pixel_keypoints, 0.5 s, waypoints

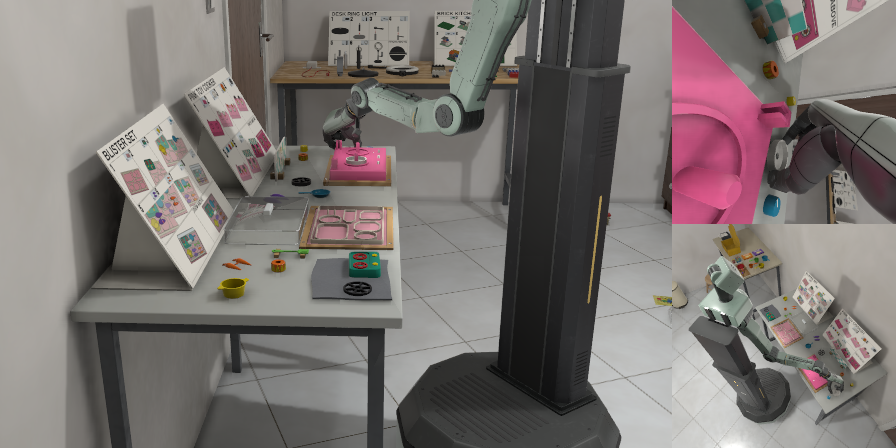R 30 -233 2312, 27 56 78, -90 -14 42, 32, tips 19 21 149, 19 92 151, 8 52 90, -13 48 79. Base. Camera 601, -1 -94 -35

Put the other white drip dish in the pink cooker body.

R499321484516363486505361483t501512499i501488499m500500492r500501494 B500500500
